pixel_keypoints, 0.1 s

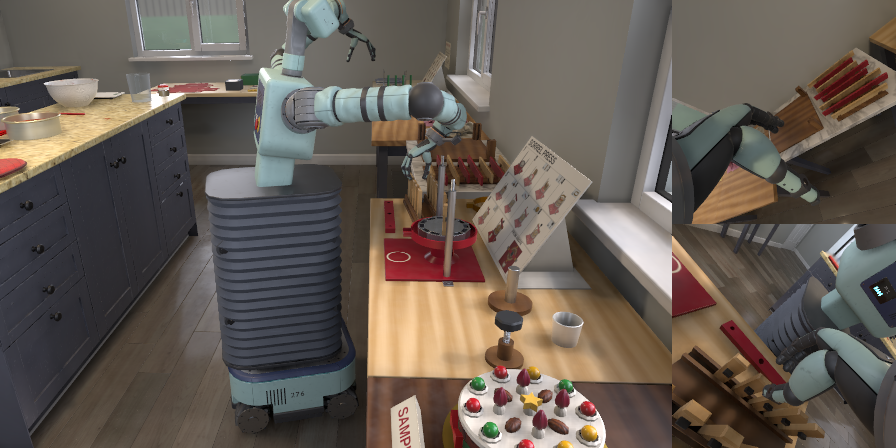R 248 -146 1611, 2 92 38, -100 4 -3, 30, tips 13 18 105, 18 61 106, 3 61 105. L 96 -636 2036, 2 92 39, -98 9 -18, 81, tips 13 10 103, 18 -89 104, 3 -90 105. Base. Camera 629, -2 -92 -39

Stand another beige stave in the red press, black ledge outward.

R581373501589430501571432501t500500500i500500500m500500500 L524203500 B500500500
